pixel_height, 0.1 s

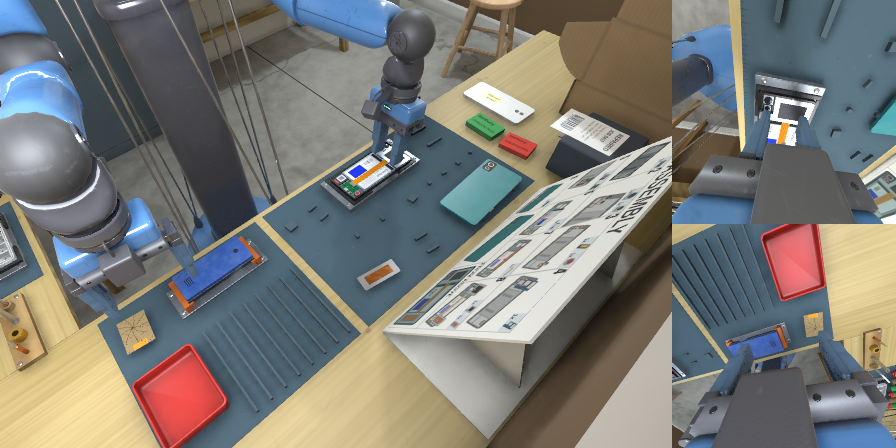R -260 445 244, 0 100 0, -84 0 -55, 94. L 77 544 582, -11 99 -10, 65 0 -76, 38. Base. Camera 581, -4 80 60, 100 4 0

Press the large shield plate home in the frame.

R150284136 L388151037503500497467
